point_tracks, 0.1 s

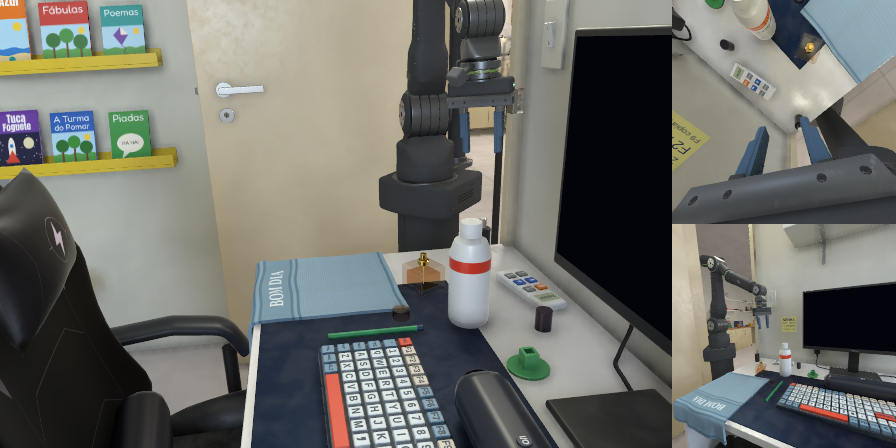R 272 -145 978, 9 96 28, -90 -4 44, 46. Camera 464, -5 -94 -33
0: (479.9, 78.3, 0.944)
1: (499.1, 144.5, 0.963)
2: (463.1, 145.3, 0.992)

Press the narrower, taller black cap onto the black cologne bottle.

0: (489.2, 99.1, 0.923)
1: (510.2, 165.8, 0.942)
2: (472.4, 167.6, 0.964)
